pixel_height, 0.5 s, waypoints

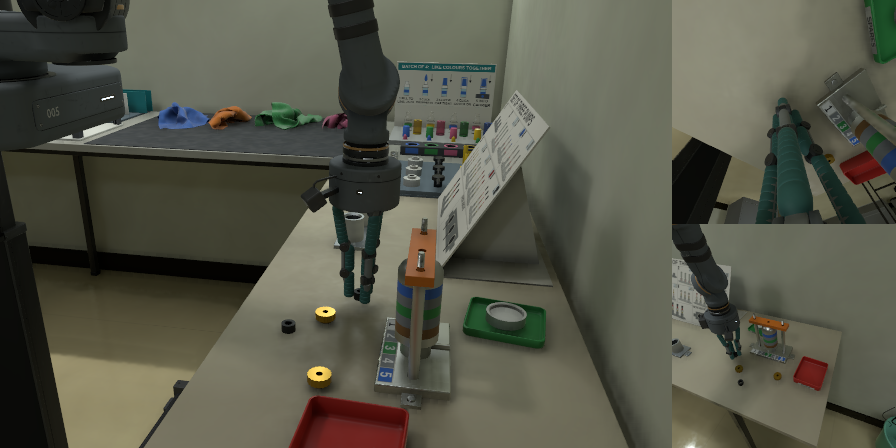R 41 396 763, -1 100 0, 98 1 -18, 19. Base. Camera 429, 0 36 93, 100 -1 0

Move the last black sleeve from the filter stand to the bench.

R359299014500500500494 B500500500
